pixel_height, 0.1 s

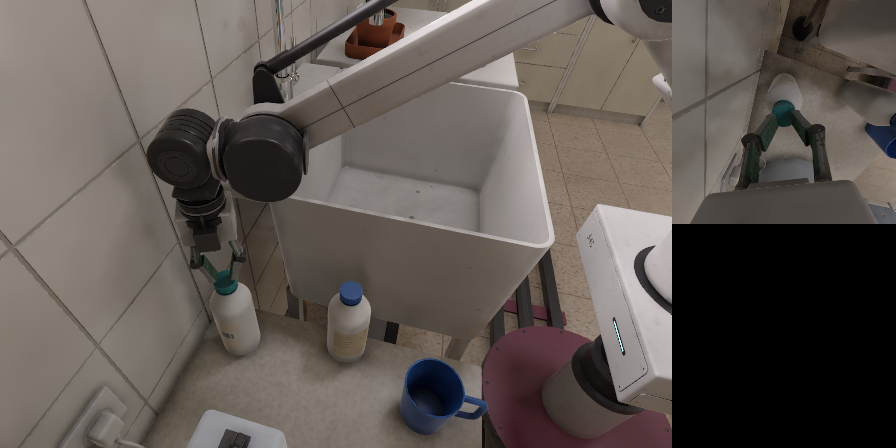R -178 516 397, -1 100 0, 98 1 21, 22. Camera 735, 2 70 71, 100 -3 0

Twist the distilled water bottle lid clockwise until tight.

R223274214500484500478
